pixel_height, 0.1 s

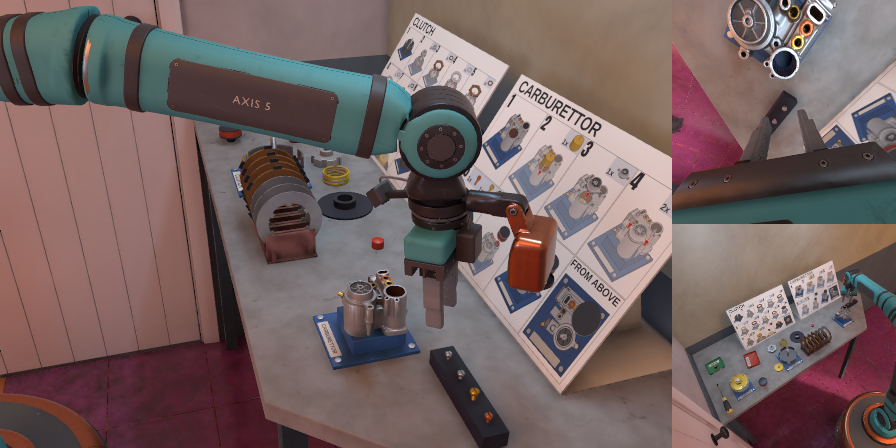R 127 484 636, 8 100 -5, 45 1 89, 38. Camera 581, 0 50 87, 100 0 0

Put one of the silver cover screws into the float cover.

R452326072505498510500
